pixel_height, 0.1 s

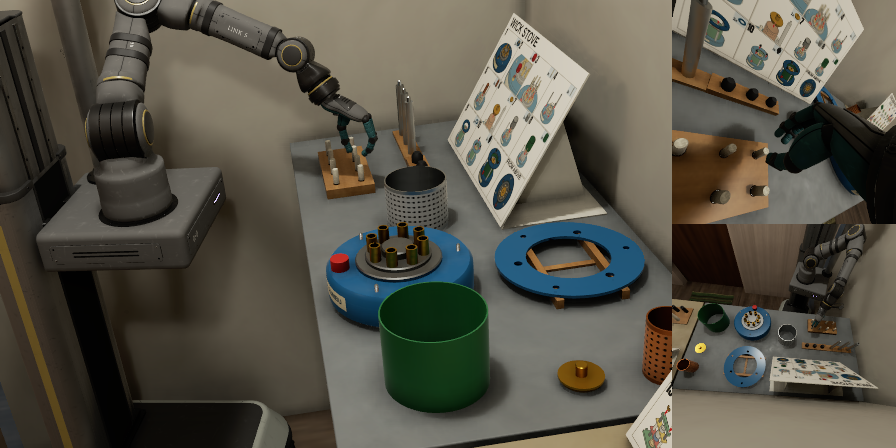R -25 646 1547, 0 100 0, 89 0 -47, 24, tips 12 21 104, 20 57 106, 5 57 105. Base. Camera 734, -5 46 89, 99 10 0

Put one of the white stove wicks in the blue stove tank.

R359157068500499500499t500500501i500500500m500500500 B500500500
